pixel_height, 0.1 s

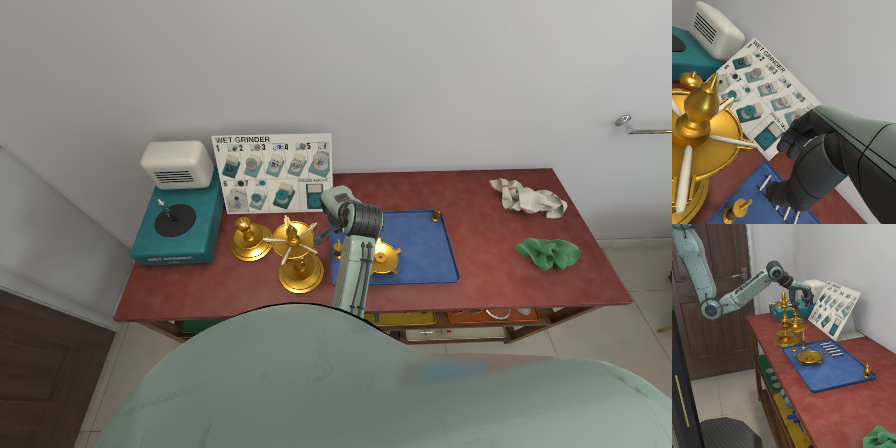R -9 706 481, -3 99 17, -32 -17 93, 48, tips 20 23 148, 31 90 150, 8 90 150, -14 48 79. Base. Head -23 57. Camera 939, 0 84 55, 100 0 0

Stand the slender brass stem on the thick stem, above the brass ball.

R335227189489489498501t500500500i500500500m500500500r500500500 B500500500
